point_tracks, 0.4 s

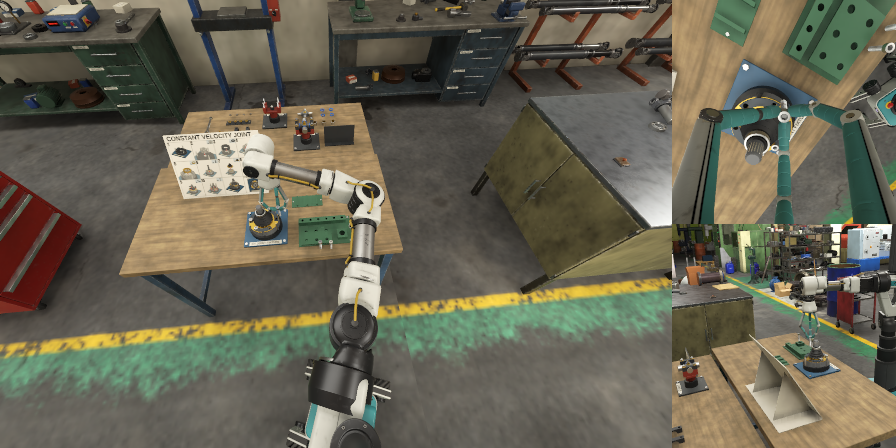R -238 -69 1038, 0 57 82, 8 82 -57, 10, tips 0 -11 198, 10 6 198, -10 6 198. Base. Head -76 56. Camera 986, 0 -55 -83
0: (270.6, 186.1, 0.939)
1: (277.1, 203.4, 1.047)
2: (276.7, 209.1, 1.030)
3: (0.000, -0.011, 0.198)
4: (0.010, 0.006, 0.198)
5: (-0.010, 0.006, 0.198)
base: (0.000, 0.000, 0.000)
head: (-1.325, 0.977)

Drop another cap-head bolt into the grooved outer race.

0: (245.7, 172.1, 0.937)
1: (253.2, 191.1, 1.044)
2: (255.5, 195.8, 1.030)
3: (0.000, 0.005, 0.193)
4: (-0.011, -0.008, 0.188)
5: (0.012, -0.007, 0.188)
